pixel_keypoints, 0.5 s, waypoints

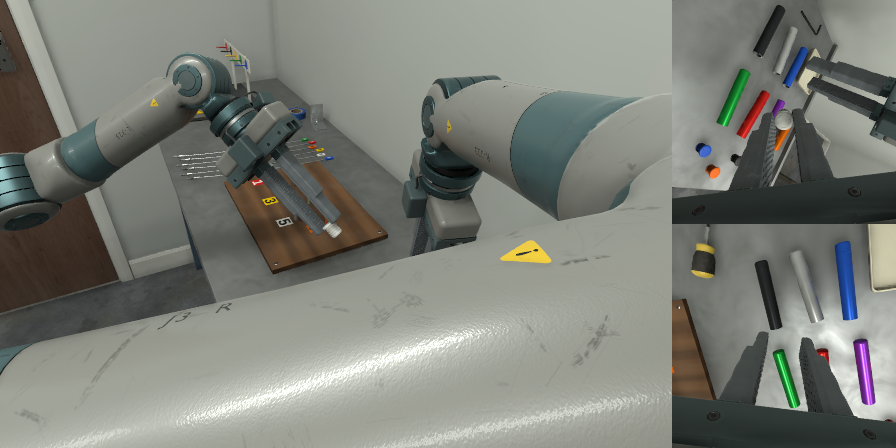R 127 58 619, -1 65 76, 11 76 -65, 36. L -17 -7 615, 67 74 10, 67 -53 -52, 21. Camera 542, 1 -80 -60

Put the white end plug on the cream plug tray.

R563431393537488421521532424 L431399500491486509482498491
